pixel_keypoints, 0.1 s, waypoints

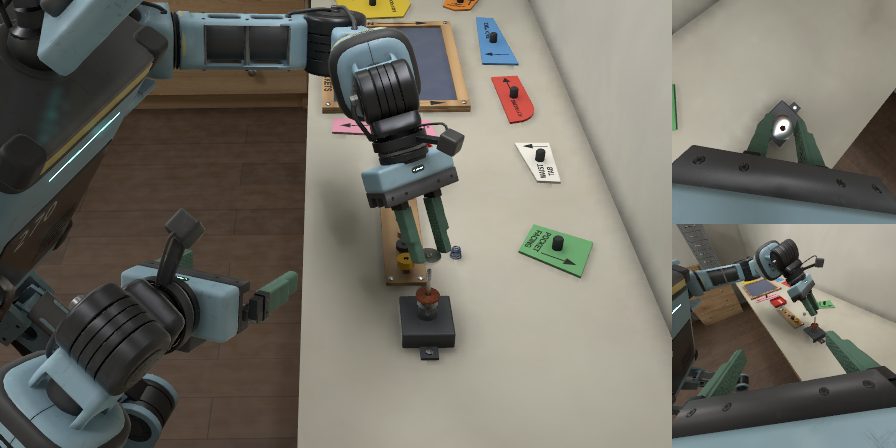R -103 50 978, 38 -22 90, 92 17 -35, 110. L 121 32 1234, 28 95 17, -84 32 -43, 31. Base. Camera 884, -1 -81 -59

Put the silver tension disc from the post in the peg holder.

R335622500 L557367557575497562587489551 B500501500
